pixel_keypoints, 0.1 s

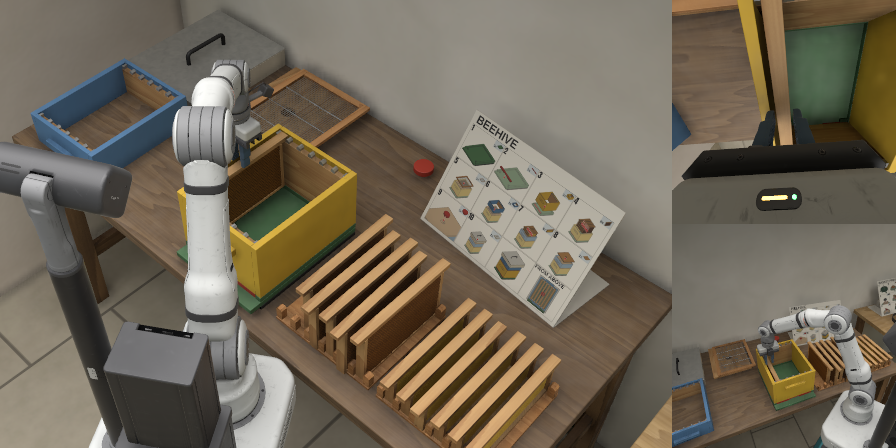R -215 -148 1970, 0 68 73, 73 50 -46, 25. Base. Camera 1552, 0 -68 -73

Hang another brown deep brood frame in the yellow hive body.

R405337486401391487417408486 B500500500
